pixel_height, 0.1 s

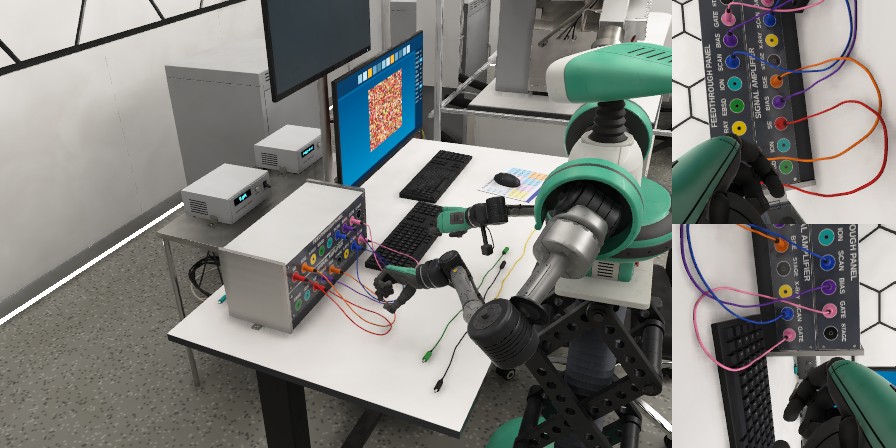R 262 920 1580, -3 72 69, -99 -11 7, 8, tips 17 31 106, 18 64 108, 6 43 74, -10 40 66, -22 39 59. L 52 911 1242, -73 64 -24, 35 4 -94, 9, tips 18 -30 107, 18 -64 108, 7 -44 74, -10 -40 66, -22 -39 60. Base. Camera 1031, -3 48 88, 100 6 0

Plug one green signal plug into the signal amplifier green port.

R455233106497519497501t500499500i500500500m500500500r500500500l500501499 L389308114499482497499t500500500i500500500m499500499r500500499l500500500 B500500500
